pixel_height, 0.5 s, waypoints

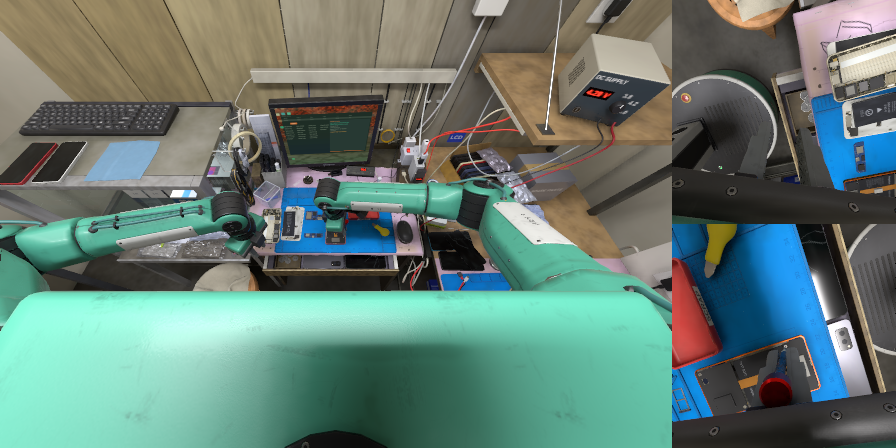R 26 698 372, 22 97 -2, -16 2 -99, 6. L -237 631 272, 0 100 0, 41 0 91, 26. Base. Head 0 60. Camera 766, 0 87 50, 100 0 0

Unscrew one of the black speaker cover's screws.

R343229067498631503494 L257248134 B500500500
